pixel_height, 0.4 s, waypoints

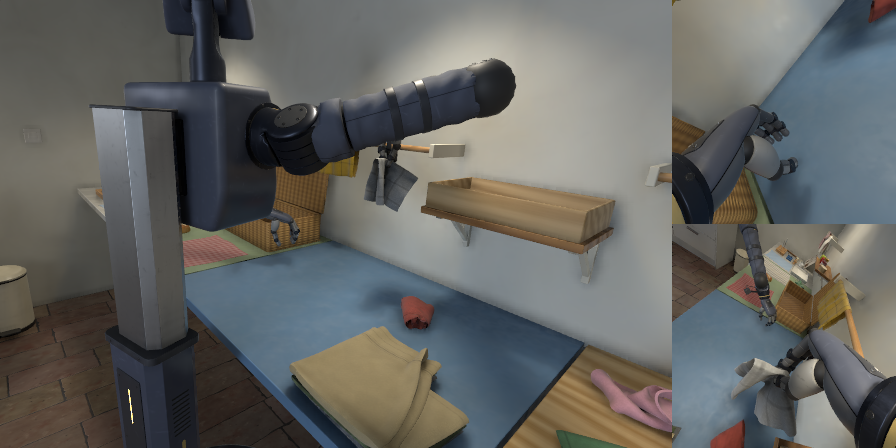R 142 108 1042, -11 99 -4, -61 -3 79, 0, tips 15 33 124, 21 47 124, 5 47 125, -13 47 122, -27 49 109. L -163 448 1306, 14 99 4, -95 15 -28, 36, tips 15 -21 125, 21 -73 125, 4 -72 125, -13 -73 122, -27 -75 109. Base. Camera 556, 1 27 96, 100 -5 0

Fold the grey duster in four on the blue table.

R369183379493498506500t503529487i498484492m500492495l500501500 L285240108t500501500i500500500m500500500r500500500l500500500 B500500500
